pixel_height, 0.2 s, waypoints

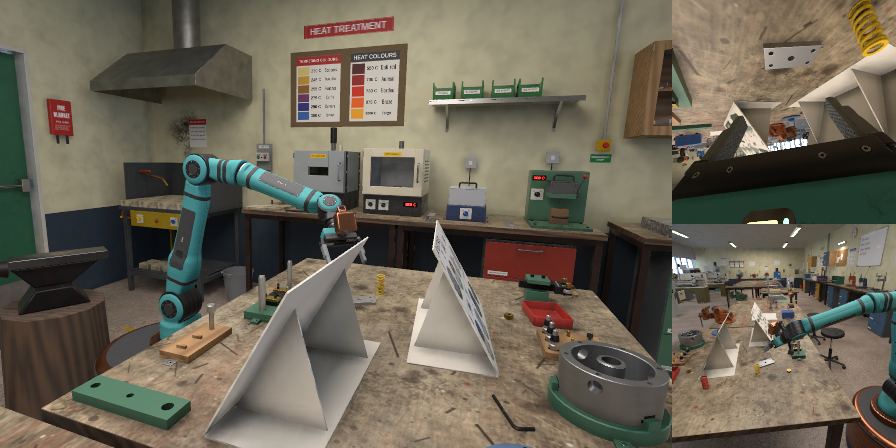R 40 319 1193, 27 65 -71, 94 0 35, 110. Base. Camera 445, 0 17 99, 100 -2 0

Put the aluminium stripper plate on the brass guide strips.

R357279067506529502499 B500500500
